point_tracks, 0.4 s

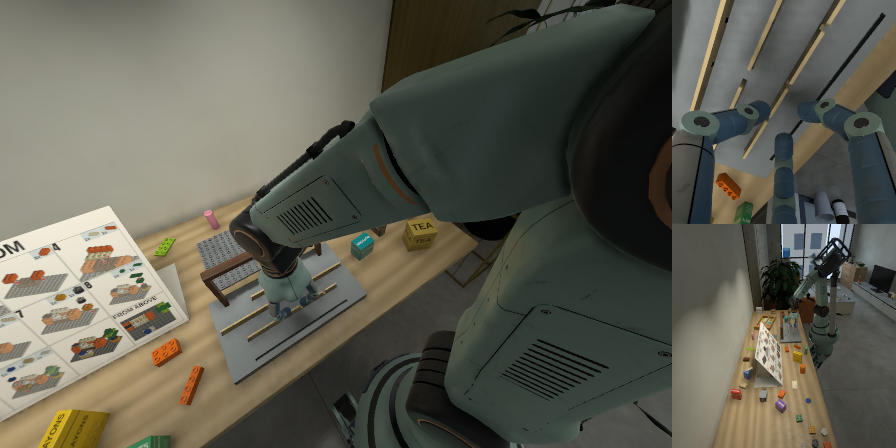R -94 167 515, 0 66 75, 56 63 -55, 28, tips 0 -22 146, 19 11 147, -19 11 147. Base. Head -34 49. Camera 1529, 0 -66 -75
0: (282.4, 272.2, 0.425)
1: (286.6, 291.4, 0.528)
2: (296.7, 309.2, 0.502)
3: (0.000, -0.022, 0.146)
4: (0.019, 0.011, 0.147)
5: (-0.019, 0.011, 0.147)
base: (0.000, 0.000, 0.000)
head: (-0.596, 0.850)

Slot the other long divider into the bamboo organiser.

0: (285.1, 278.7, 0.443)
1: (288.6, 296.0, 0.546)
2: (298.5, 313.5, 0.520)
